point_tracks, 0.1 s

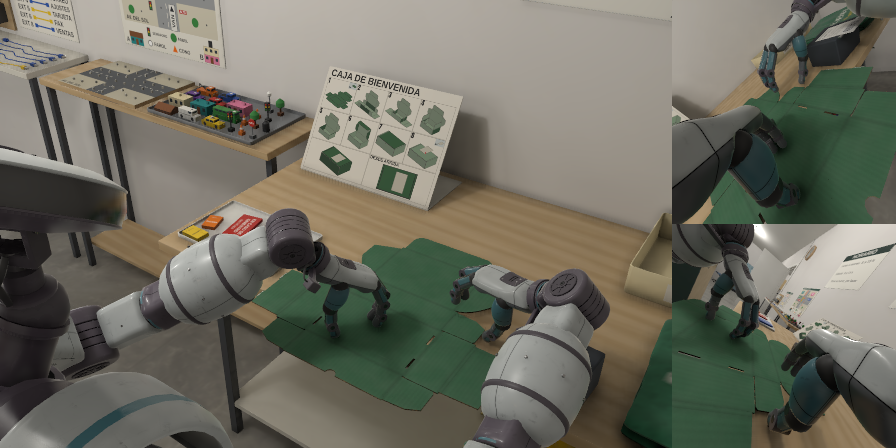R 271 177 1339, -22 59 78, -52 -75 42, 72, tips 22 11 153, 30 104 155, 6 104 155. L 39 196 1352, 3 85 53, -92 24 -33, 67, tips 21 -14 153, 30 -101 154, 6 -101 154. Base. Camera 898, -1 -85 -52
0: (498.0, 281.8, 1.246)
1: (487.9, 332.8, 1.320)
2: (459.4, 294.9, 1.359)
3: (0.022, 0.011, 0.153)
4: (0.030, 0.104, 0.155)
5: (0.006, 0.104, 0.155)
10: (353.7, 273.2, 1.288)
11: (334.6, 328.5, 1.338)
12: (374.3, 316.0, 1.366)
13: (0.021, -0.014, 0.153)
14: (0.030, -0.101, 0.154)
15: (0.006, -0.101, 0.154)
base: (0.000, 0.000, 0.000)

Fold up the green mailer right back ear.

0: (498.2, 281.9, 1.246)
1: (488.0, 332.9, 1.320)
2: (459.5, 295.0, 1.359)
10: (350.8, 276.4, 1.283)
11: (334.1, 330.7, 1.339)
12: (373.5, 316.7, 1.364)
13: (0.021, -0.015, 0.153)
15: (0.007, -0.102, 0.155)
